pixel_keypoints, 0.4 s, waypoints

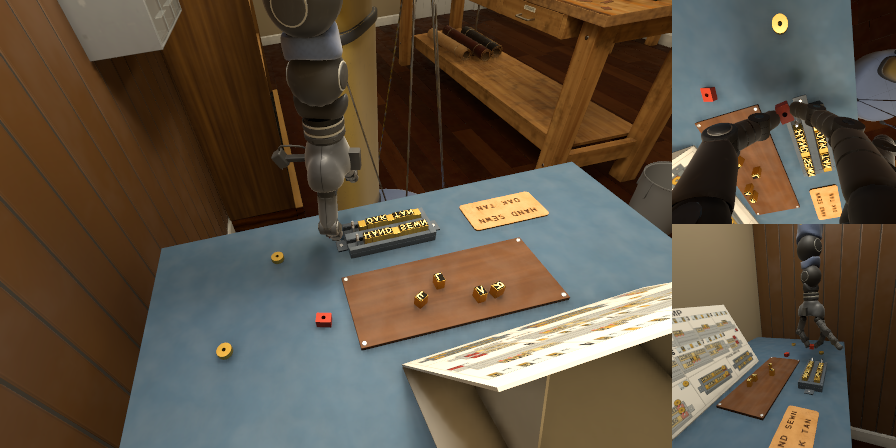R 2 1 645, 10 73 68, 15 -68 72, 64, tips 0 -16 176, 15 16 178, -15 125 156. Base. Camera 528, -10 -73 -68

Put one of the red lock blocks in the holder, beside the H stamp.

R527408524525510534533471512t500507497i500490496m500501499 B500500500
